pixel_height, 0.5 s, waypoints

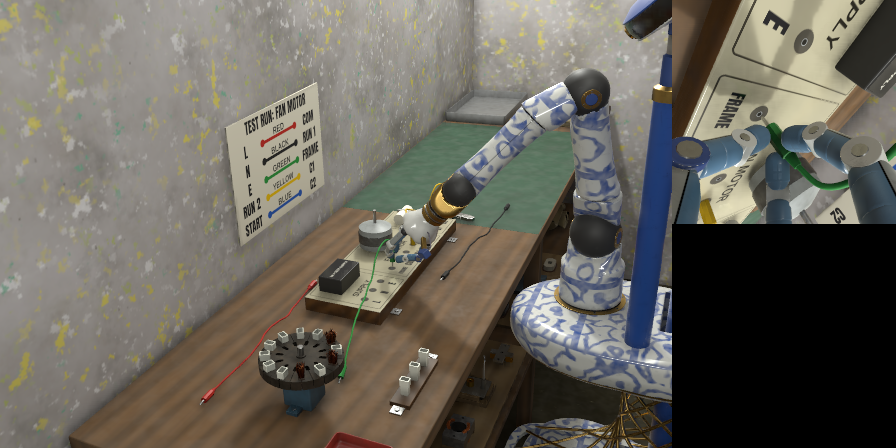R 93 784 1564, -57 74 34, -68 -67 31, 12, tips 0 -20 147, 12 0 144, -10 0 143. Base. Camera 866, -2 41 91, 100 6 0

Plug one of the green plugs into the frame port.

R391254072500500500488t500499500i480497489m518497491 B500500500
